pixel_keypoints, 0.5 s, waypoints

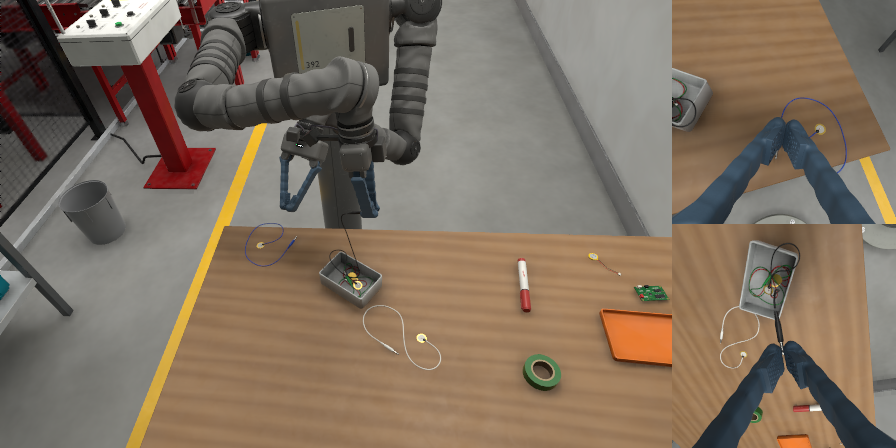R 66 -29 851, 18 77 61, 24 -63 74, 2. L -110 -42 1005, -27 96 11, -88 -29 37, 0. Camera 806, -7 -69 -72

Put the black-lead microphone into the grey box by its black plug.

R533472470537548483538539477 L466397500449470500456473500
